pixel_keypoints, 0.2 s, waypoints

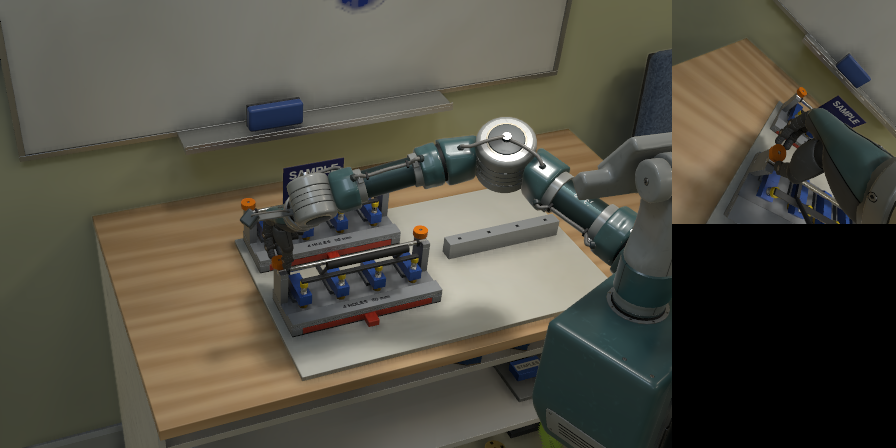R -103 59 1708, -4 79 61, -40 -57 72, 22, tips 9 26 125, 24 63 126, 6 62 125, -10 43 56, -22 42 51. Camera 1197, 4 -80 -60

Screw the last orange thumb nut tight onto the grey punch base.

R443463496448554495438532497t501499500i500503500m500503500r500500500l501499501
